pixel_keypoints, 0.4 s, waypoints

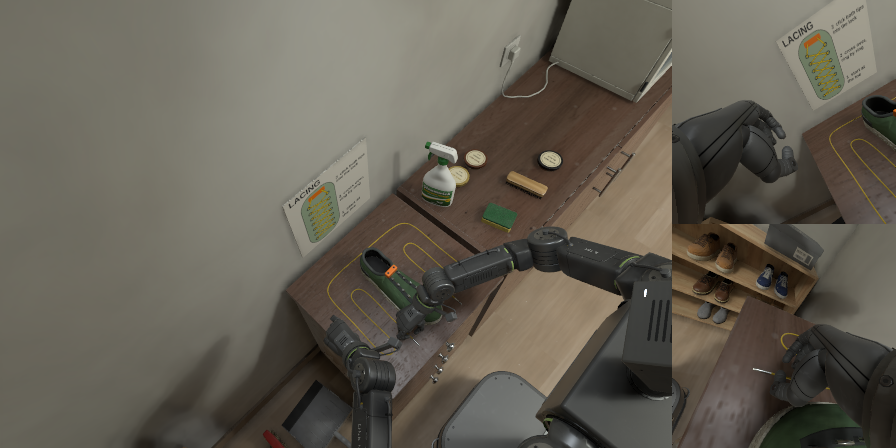R 216 319 1267, 19 65 74, -91 40 -13, 5, tips 15 26 91, 15 52 91, 5 36 63, -8 34 55, -18 32 50. L 21 255 1059, 5 17 98, 71 69 -15, 5, tips 14 -26 91, 15 -53 92, 5 -36 62, -8 -34 56, -18 -33 50. Base. Camera 1295, -10 -50 -86

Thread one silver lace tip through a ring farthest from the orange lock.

R573641515579669513574673514t500500500i500500500m500500500r500500499l500500500 L506662500511660500505653499t500500500i500500500m500500500r500500500l500500500 B500500500
